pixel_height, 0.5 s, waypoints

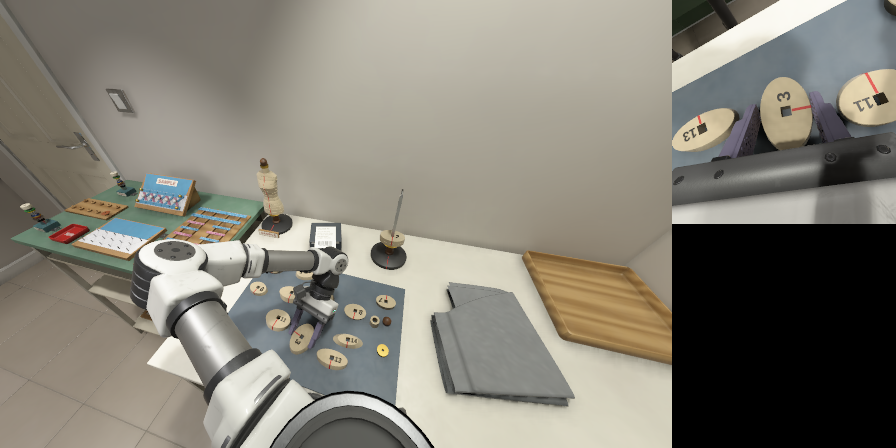R -92 629 270, -38 71 -60, -84 0 54, 57. Base. Head 9 40. Camera 652, 0 65 76, 100 0 0

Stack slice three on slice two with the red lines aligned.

R302329049500494500490 B500500500
